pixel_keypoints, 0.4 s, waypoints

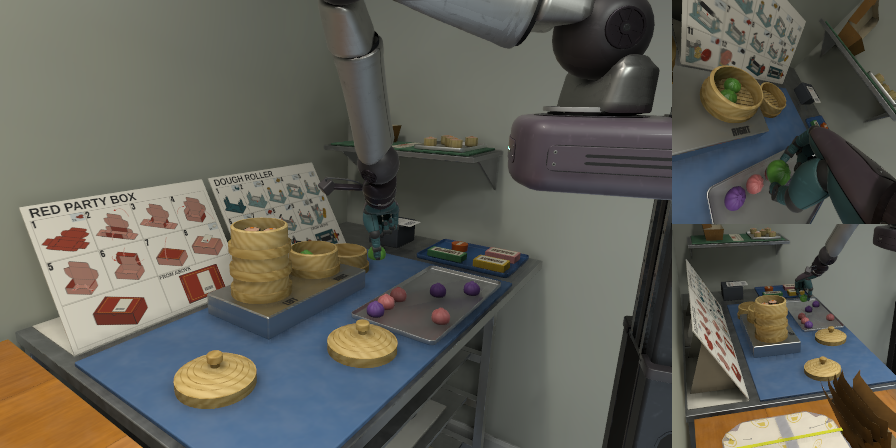R 88 56 1020, 11 95 28, 3 -28 96, 18, tips 15 24 124, 15 69 125, 6 44 68, -10 41 60, -22 40 55. Base. Camera 471, 1 -97 -26

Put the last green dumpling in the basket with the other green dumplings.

R491432589498507597497503581t500503500i501496499m500500500r500500500l500500500
